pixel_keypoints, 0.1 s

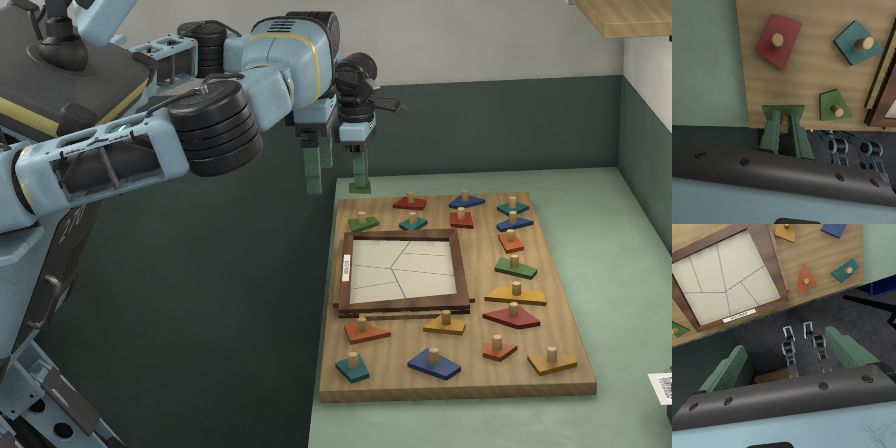R -24 -77 1684, 6 93 37, -13 37 -92, 110. L 49 -86 2164, 7 93 36, -23 36 -90, 13. Base. Camera 799, -6 -93 -37

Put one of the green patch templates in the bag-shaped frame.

R478307500 L532345477533440479539433476 B500500500
